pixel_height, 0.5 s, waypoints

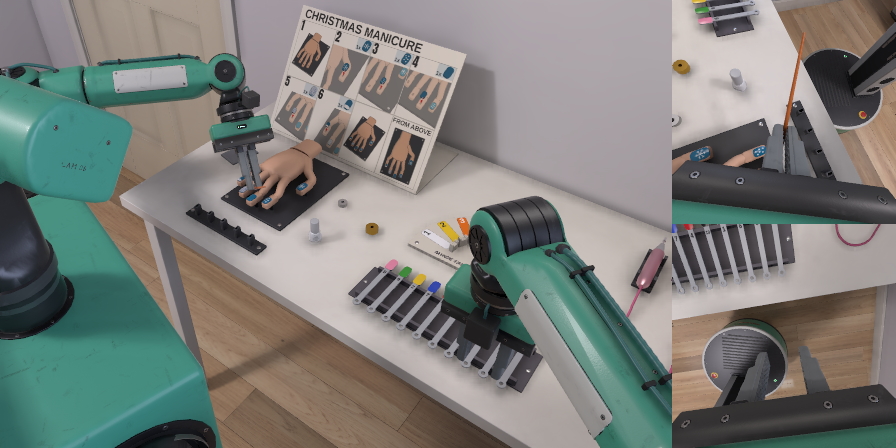R 180 609 432, 0 100 1, 81 0 -59, 36. L -157 692 892, 23 78 -59, -92 -1 -38, 4. Base. Camera 793, 0 67 75, 100 0 0

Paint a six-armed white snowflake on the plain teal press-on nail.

R481358184 L253182100500499500499 B499500500
